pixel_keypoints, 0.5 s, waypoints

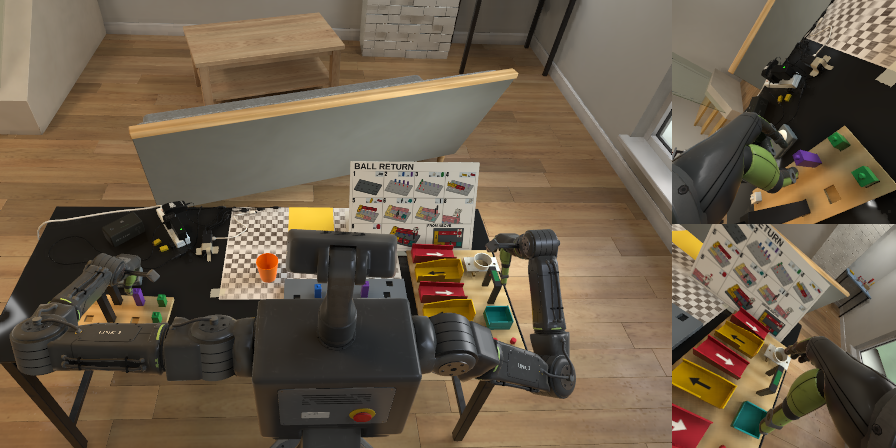R 442 111 1357, -5 71 70, -5 -70 71, 96, tips 15 -12 123, 21 106 124, 4 106 125, -13 107 122, -28 104 102. L -573 170 1396, -21 68 70, 0 71 -70, 19, tips 15 -23 125, 15 -71 126, 6 -43 74, -10 -40 66, -21 -39 60. Base. Camera 1247, 5 -70 -71

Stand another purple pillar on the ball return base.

R672513500t500500500i500500500m500500500r500500500l500500500 L297558516298604518301591513t500500500i500500500m500500500r500500500l500500500 B500500500
